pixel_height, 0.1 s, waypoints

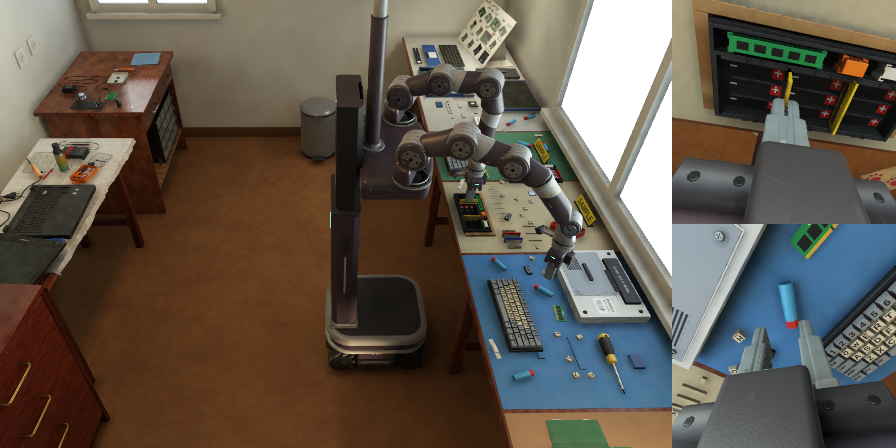R 732 1339 1273, 0 100 1, -69 1 -73, 31. L 543 1376 1719, -1 100 0, 2 0 -100, 2. Base. Camera 1435, 0 66 75, 100 0 0

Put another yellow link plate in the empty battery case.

R551272096 L468199051500500499498 B500501500
